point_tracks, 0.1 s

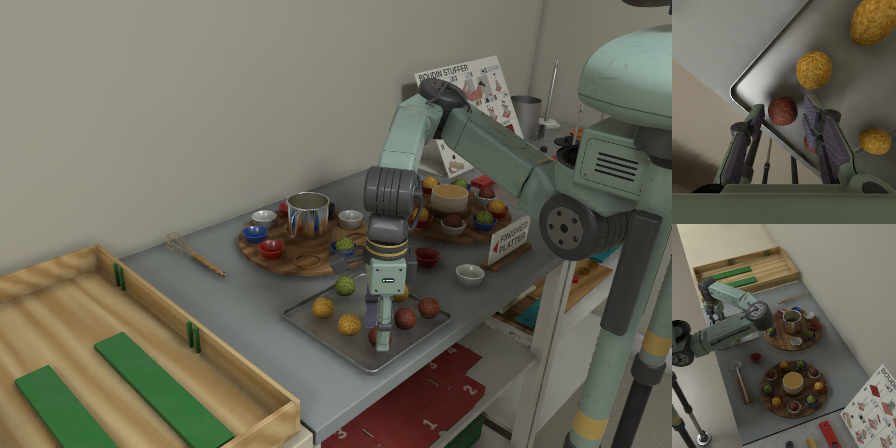R 73 172 967, -2 89 45, -4 -45 89, 50. Base. Camera 1445, 2 -89 -45
0: (384.1, 265.0, 0.913)
1: (382.0, 341.8, 0.936)
2: (377.4, 315.7, 0.998)
base: (0.000, 0.000, 0.000)

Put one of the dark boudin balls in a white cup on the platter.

0: (384.1, 266.9, 0.914)
1: (381.3, 340.4, 0.944)
2: (377.8, 320.2, 0.992)
